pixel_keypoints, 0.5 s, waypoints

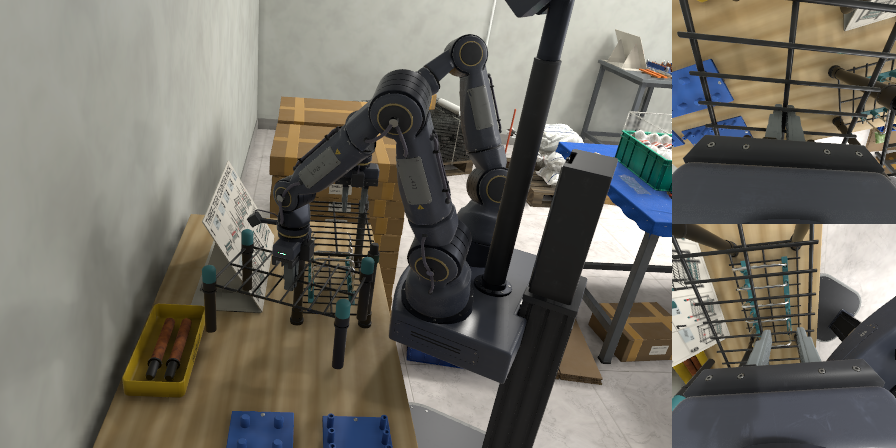R 46 -44 1504, -8 89 45, 100 5 7, 36. L -101 132 1250, -8 89 46, 32 -41 85, 6. Base. Camera 910, 8 -89 -45

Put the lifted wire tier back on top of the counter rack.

R572369489557433490577435490 L467416511467488507462492515 B500500500
